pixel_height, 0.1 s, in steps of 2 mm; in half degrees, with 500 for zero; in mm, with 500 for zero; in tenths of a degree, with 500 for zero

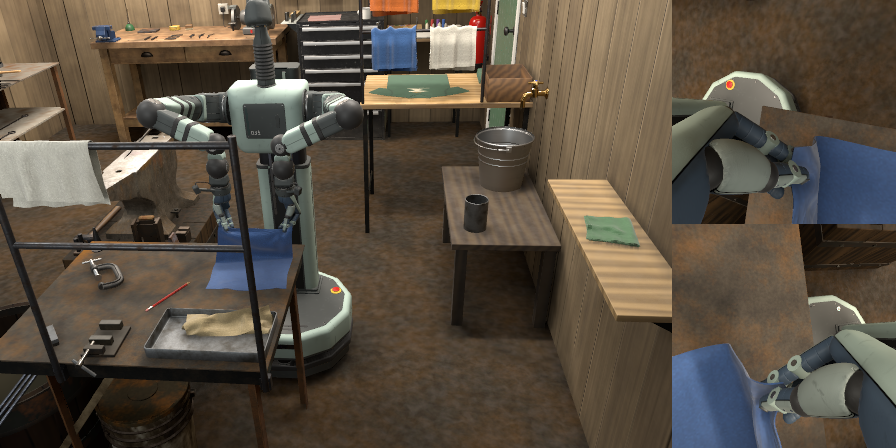R -397 886 1644, 27 80 -54, -36 60 71, 0, tips 12 35 106, 21 41 105, 2 40 106, -11 38 102. L -201 896 1638, -37 80 -48, -49 -61 -63, 0, tips 14 -36 105, 19 -44 106, 4 -40 106, -11 -38 102. Base. Camera 1724, -2 47 88, 100 4 0

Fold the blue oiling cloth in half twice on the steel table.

R222228421503500502500t502518493i496490496m501494497r500500500 L284231415503500497500t500484494i498510496m500506497r500500500 B500500500
